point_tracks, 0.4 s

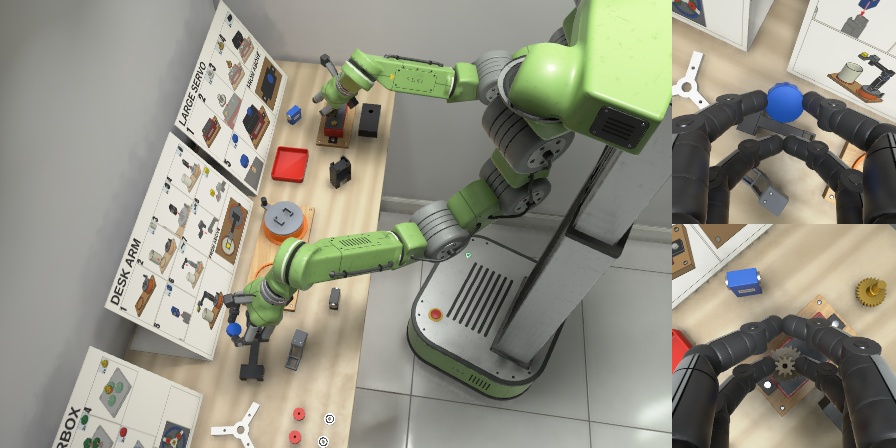R -22 -319 1537, -32 8 94, 75 -58 31, 0, tips 18 -7 146, 18 6 146, -18 15 146, -18 -14 147. L -187 209 1184, -49 56 67, -27 -83 49, 23, tips 18 20 146, 18 -19 146, -18 -7 142, -18 7 142. Base. Camera 1276, -3 -50 -86
0: (341.7, 87.1, 1.424)
1: (323.5, 103.0, 1.534)
2: (329.3, 99.1, 1.540)
3: (0.018, -0.007, 0.146)
4: (0.018, 0.006, 0.146)
5: (-0.018, 0.015, 0.146)
6: (-0.018, -0.014, 0.147)
10: (266.3, 298.7, 1.103)
11: (239.8, 317.1, 1.194)
12: (244.0, 336.7, 1.173)
13: (0.018, 0.020, 0.146)
14: (0.018, -0.019, 0.146)
15: (-0.018, -0.007, 0.142)
16: (-0.018, 0.007, 0.142)
base: (0.000, 0.000, 0.000)

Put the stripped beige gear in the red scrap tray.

0: (331.8, 97.5, 1.408)
1: (310.8, 117.5, 1.511)
2: (315.2, 112.4, 1.519)
3: (0.018, -0.005, 0.144)
4: (0.018, 0.002, 0.144)
5: (-0.018, 0.011, 0.145)
6: (-0.018, -0.010, 0.145)
10: (266.2, 298.7, 1.103)
11: (240.5, 320.5, 1.191)
12: (243.2, 333.2, 1.177)
13: (0.018, 0.008, 0.142)
14: (0.020, -0.003, 0.140)
15: (-0.018, -0.005, 0.142)
16: (-0.018, 0.004, 0.142)
